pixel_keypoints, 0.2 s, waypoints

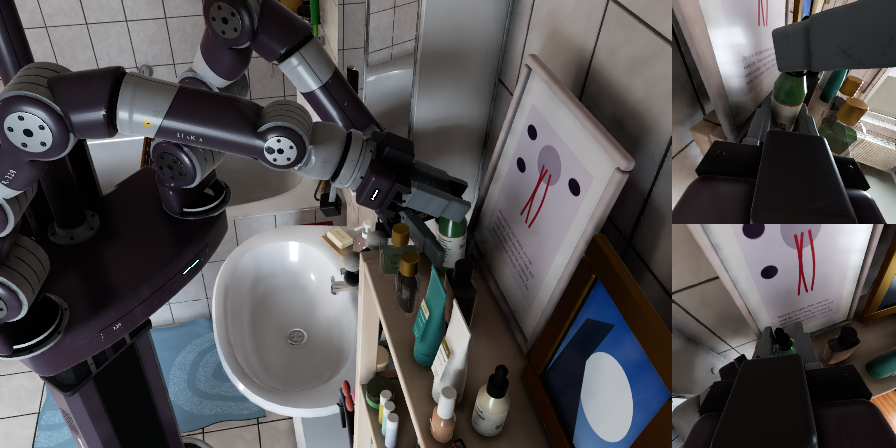R 146 -30 779, 92 32 21, -5 66 -75, 30. L 150 31 829, 44 65 -61, -90 30 -33, 35. Camera 2066, 0 -75 -66

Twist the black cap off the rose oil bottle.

R529405509618443499618481500 L567450501601542504627529498
